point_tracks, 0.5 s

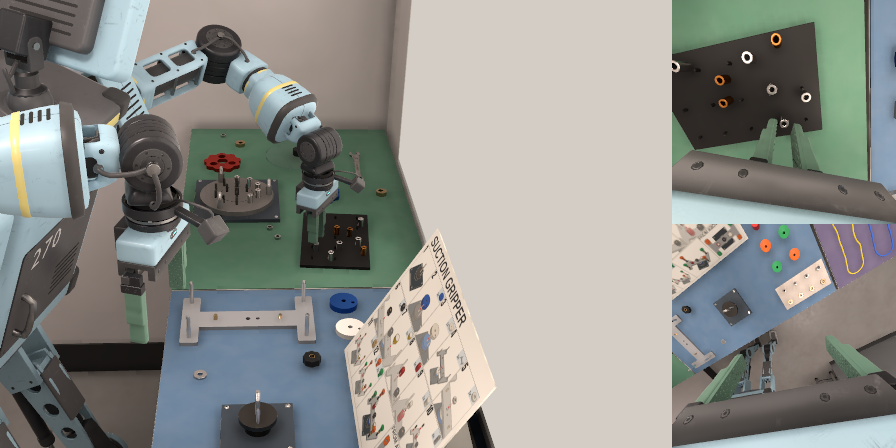R -219 100 1130, -4 87 50, -23 48 -85, 110. L -43 22 1966, -4 87 50, -41 44 -80, 21. Base. Camera 1047, 4 -87 -50
0: (152.7, 219.7, 1.070)
1: (177.7, 276.2, 1.185)
2: (136.6, 334.1, 1.074)
10: (317.0, 183.9, 1.906)
11: (311.2, 237.5, 1.949)
12: (319.2, 229.0, 1.982)
base: (0.000, 0.000, 0.000)

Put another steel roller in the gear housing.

0: (152.7, 219.5, 1.070)
1: (177.7, 276.1, 1.185)
2: (136.6, 334.0, 1.074)
10: (316.3, 191.3, 1.915)
11: (310.5, 244.5, 1.959)
12: (318.5, 235.9, 1.992)
